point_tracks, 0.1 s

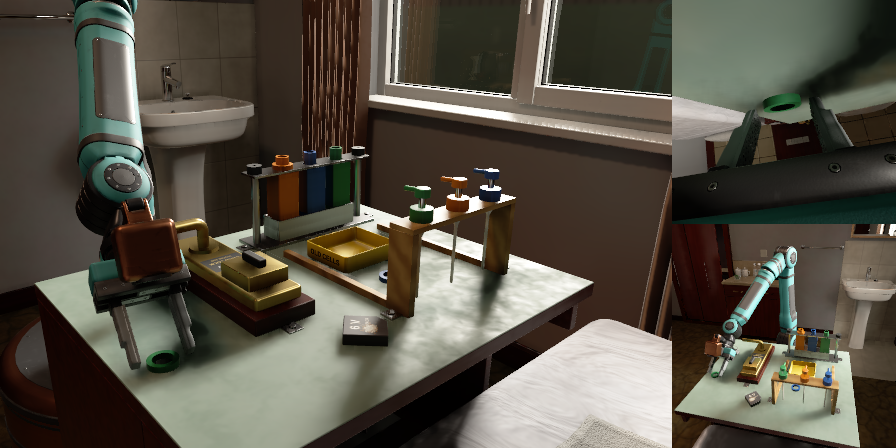R -206 148 688, 40 82 -40, 85 -16 51, 53. Camera 386, 1 -95 -33
0: (133.7, 262.3, 0.736)
1: (128.7, 357.2, 0.670)
2: (190.1, 340.4, 0.706)

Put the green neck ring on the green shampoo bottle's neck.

0: (134.1, 264.8, 0.738)
1: (129.2, 359.8, 0.671)
2: (190.5, 342.8, 0.707)
